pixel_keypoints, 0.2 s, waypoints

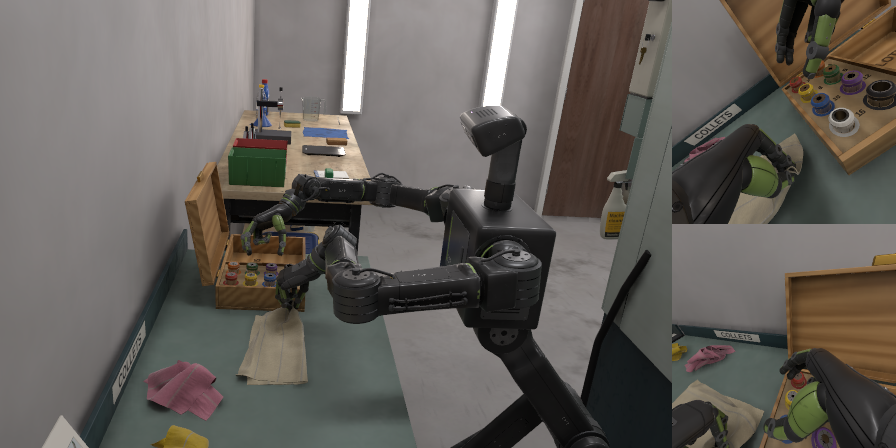R -187 68 1594, -1 93 -37, -100 -5 -8, 66, tips 15 6 124, 24 87 125, 6 87 125, -10 40 66, -21 39 60. L -112 202 1532, -8 89 44, 100 8 2, 0, tips 14 -38 125, 23 -50 126, 6 -50 125, -10 -42 56, -22 -42 51. Base. Camera 792, 7 -94 -35

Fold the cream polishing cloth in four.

R431479499447542498411539497t500500500i500500500m500500500r500500499l500500500 L455548484456610489448609489t505465483i495516492m499515491r500499499l500500500 B500500500
